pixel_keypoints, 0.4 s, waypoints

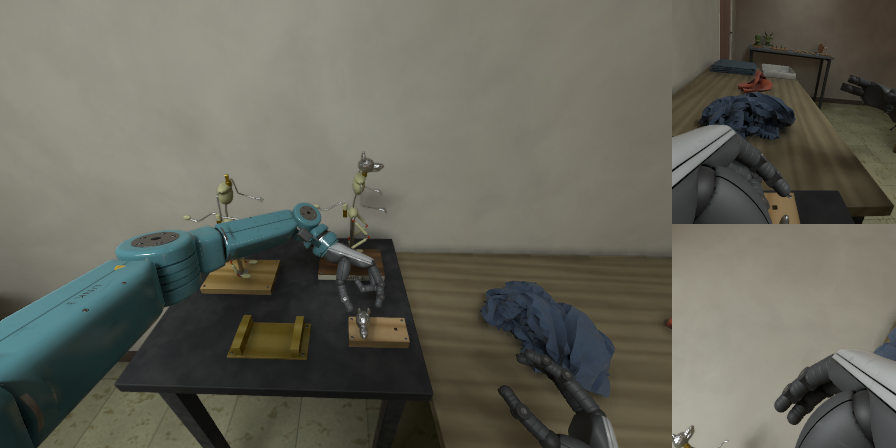R 254 210 344, -63 -61 49, 77 -41 49, 54, tips 15 13 125, 22 82 126, 4 82 126. L 58 165 524, 15 95 -26, -98 12 -14, 28, tips 15 -17 124, 15 -76 125, 6 -44 74. Base. Head 18 33. Camera 1389, 0 -84 -54

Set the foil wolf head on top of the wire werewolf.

R787863500671759497694698503t500500500i500501500m500500500 L517551530517635533536631531t501499501i500502500m501500500 B500500500 E499500
